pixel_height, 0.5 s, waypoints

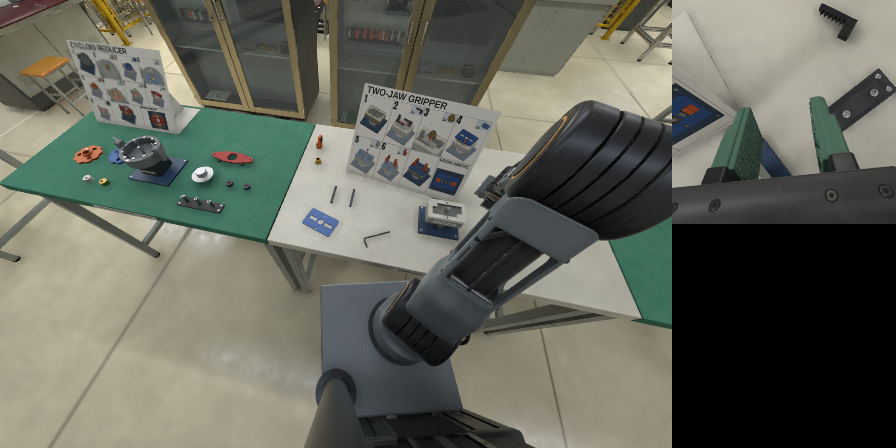R 471 537 414, 43 78 46, 73 -1 -68, 42. Base. Camera 661, 0 86 51, 100 0 0

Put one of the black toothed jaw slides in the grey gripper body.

R520197097503567498501 B500500500
